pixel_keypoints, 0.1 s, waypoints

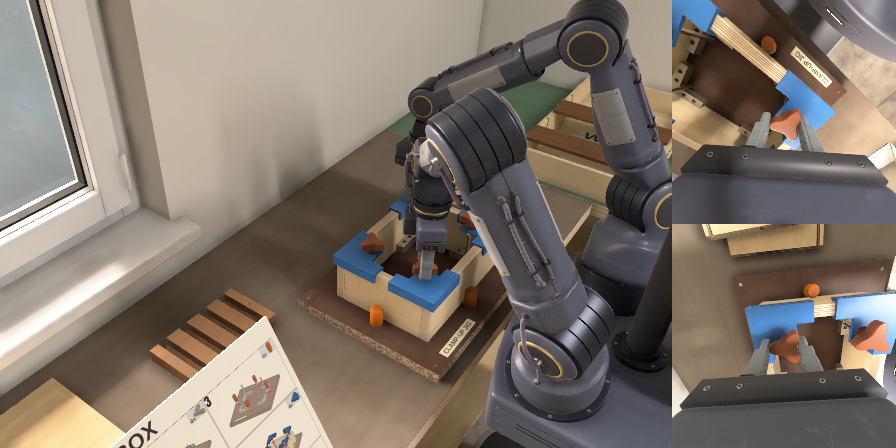R 176 -56 1355, -1 80 60, 79 37 -49, 39. L 161 73 1185, -1 80 60, -5 60 -80, 39. Base. Camera 908, 1 -80 -60

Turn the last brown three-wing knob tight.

R590383501583449504586467499 L594480499579566510597553488 B500500500
